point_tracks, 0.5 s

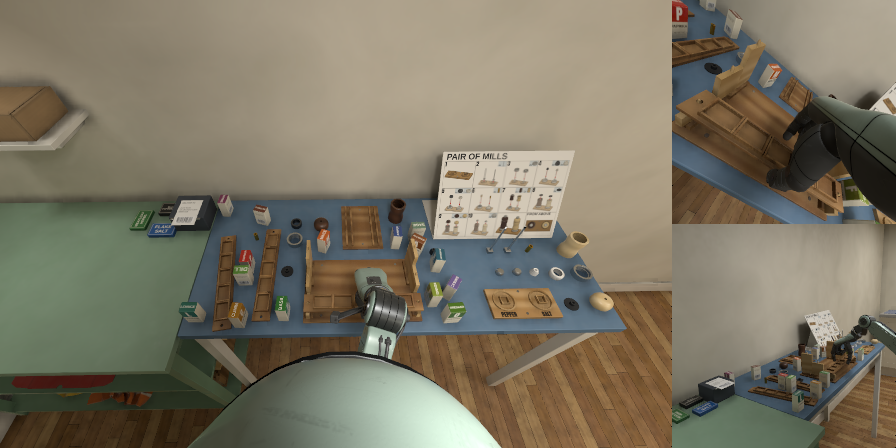R 76 211 823, 1 61 79, -2 -79 61, 39, tips 19 16 149, 19 95 150, 8 52 89, -13 48 80. Base. Head 5 50. Camera 837, 0 -64 -77
0: (365.1, 278.8, 0.728)
1: (363.0, 308.8, 0.805)
2: (361.4, 288.8, 0.841)
3: (0.019, 0.016, 0.149)
4: (0.019, 0.095, 0.150)
5: (0.008, 0.052, 0.089)
6: (-0.013, 0.048, 0.080)
base: (0.000, 0.000, 0.000)
head: (0.080, 0.879)

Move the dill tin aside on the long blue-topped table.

0: (366.6, 269.2, 0.693)
1: (364.3, 301.5, 0.770)
2: (362.6, 281.1, 0.806)
5: (0.008, 0.053, 0.090)
